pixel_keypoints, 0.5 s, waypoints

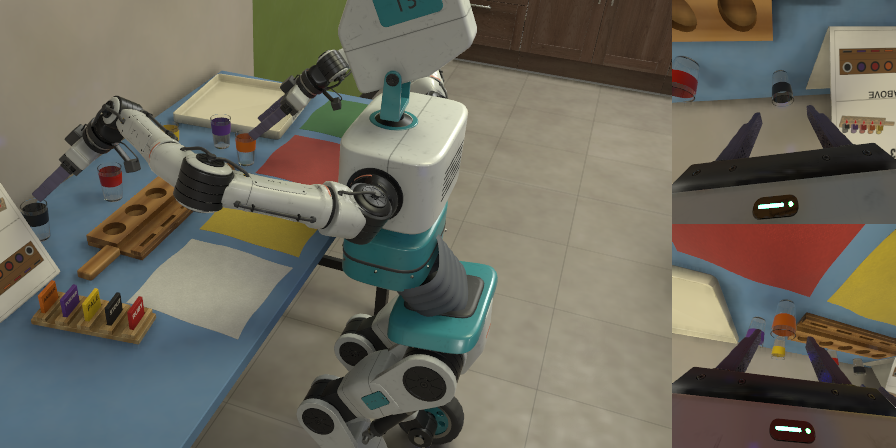R -197 -253 1909, -73 50 47, -16 54 -83, 84. L -598 -86 1557, -72 48 50, -21 53 -82, 84. Base. Camera 961, 4 -83 -55

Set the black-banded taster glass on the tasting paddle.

R455313500 L226452546184511546210475543
